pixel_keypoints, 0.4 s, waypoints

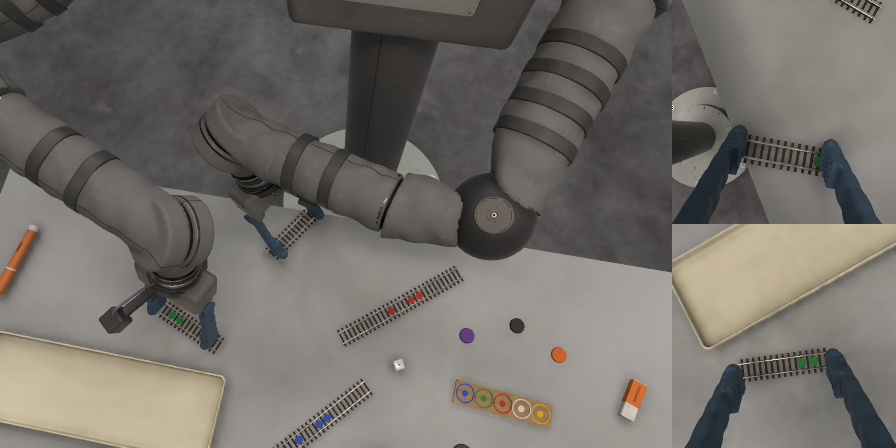R -234 147 768, -19 55 81, -86 -50 14, 84. L -67 9 848, 26 50 83, -66 72 -22, 75. Camera 838, 1 -28 -96

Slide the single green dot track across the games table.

R344590501375671499321616501 L441437511450527511484459513
